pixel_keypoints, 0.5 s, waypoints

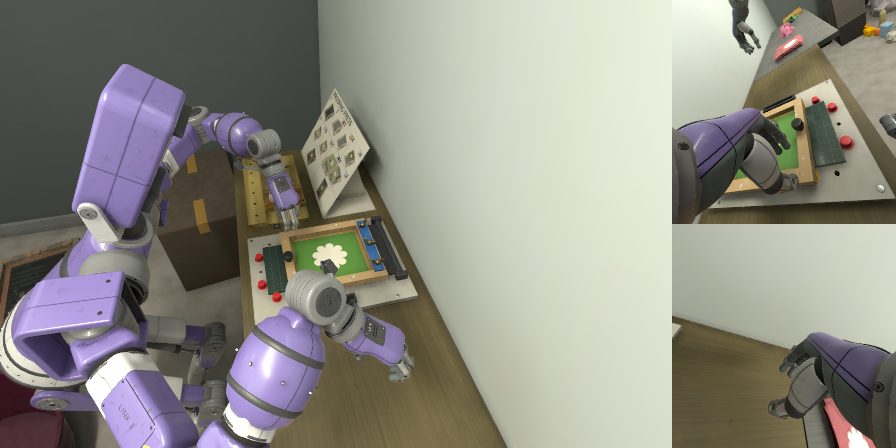R 75 244 646, 0 70 71, 98 14 -13, 46, tips 15 17 125, 21 77 126, 4 77 126, -13 77 122. L -146 -8 1018, 0 70 71, -55 -60 59, 38, tips 15 -20 124, 24 -73 126, 6 -73 125, -10 -40 66. Base. Camera 822, 0 -71 -71

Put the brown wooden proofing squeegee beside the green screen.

R547649500521694501560705499t500499500i500499500m500500500r500499500 L441389615445428609447447603t500500500i500500500m500500500r500500500 B500500500
